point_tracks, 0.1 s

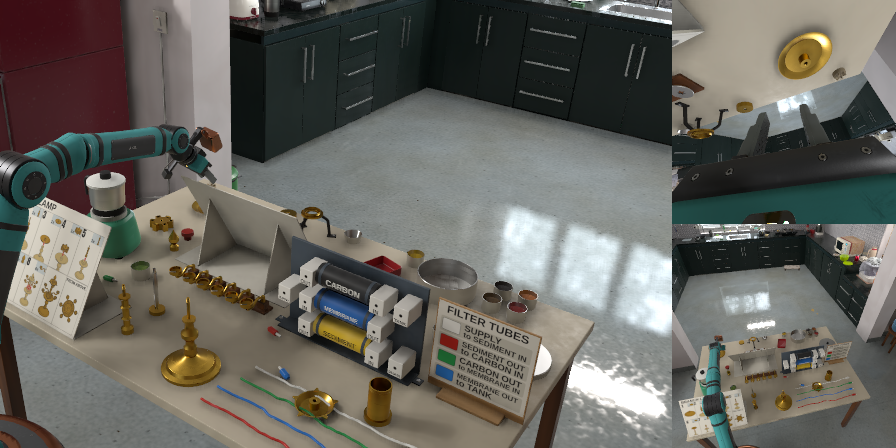R -414 -152 2417, 33 44 84, -77 -39 51, 43. Base. Camera 1173, 5 -89 -46
0: (187.8, 156.3, 2.317)
1: (212.8, 179.1, 2.401)
2: (199.4, 172.0, 2.433)
base: (0.000, 0.000, 0.000)

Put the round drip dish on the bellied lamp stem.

0: (190.5, 167.7, 2.382)
1: (213.9, 186.4, 2.476)
2: (198.4, 181.1, 2.500)
